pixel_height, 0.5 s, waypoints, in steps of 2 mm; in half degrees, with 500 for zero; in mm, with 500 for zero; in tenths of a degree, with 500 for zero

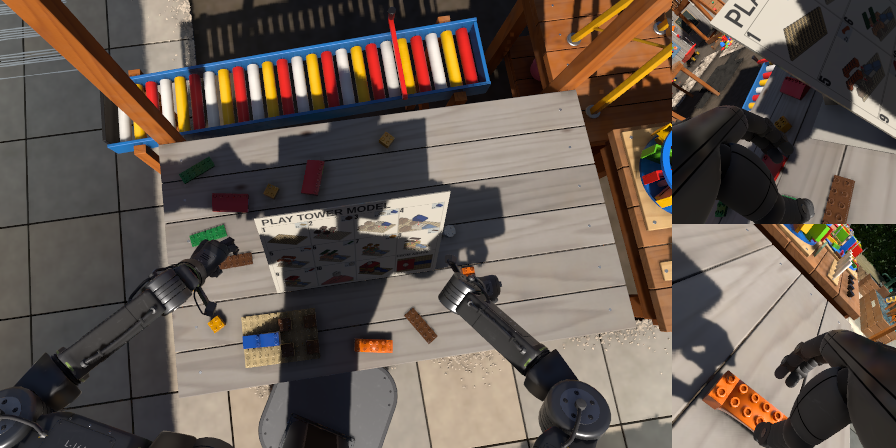R 368 1111 42, 0 100 0, 99 0 14, 42, tips 13 12 104, 20 67 105, 5 67 105, -9 34 55, -18 33 50. L -240 1015 92, 4 100 -2, -50 0 -87, 42, tips 13 -12 104, 20 -66 105, 6 -67 105, -8 -34 55, -18 -33 50. Base. Camera 1933, 1 98 17, 100 -1 0

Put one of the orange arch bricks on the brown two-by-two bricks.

R471284392499500500492t500505500i500495500m500496500r500500498l500500500 L225260459500500500501t500500500m500499500r500500500l500500500 B500500500
